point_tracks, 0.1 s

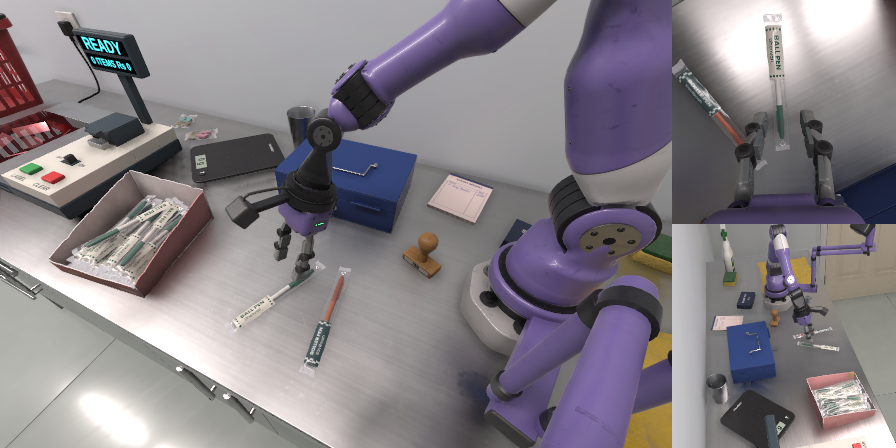R -70 57 435, -29 77 56, -65 -59 48, 34. Camera 409, 0 -71 -71
0: (307.5, 195.0, 0.368)
1: (299.6, 272.5, 0.422)
2: (279.0, 249.2, 0.448)

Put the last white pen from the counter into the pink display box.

0: (309.7, 197.7, 0.370)
1: (302.5, 274.8, 0.424)
2: (281.8, 251.8, 0.451)
